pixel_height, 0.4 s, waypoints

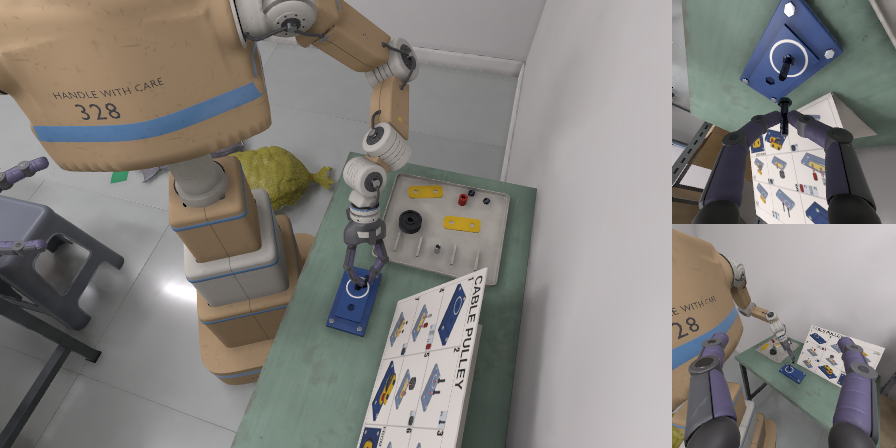R -449 470 352, 94 7 32, 32 0 -95, 126, tips 0 -74 146, 0 74 147. L -7 890 420, -4 85 -52, 91 24 34, 4, tips 0 11 145, 0 -9 146. Base. Camera 993, -7 84 53, 100 8 0

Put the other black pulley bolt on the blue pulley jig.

R035202522 L352289092491549482496t500487494i500521489 B500500500
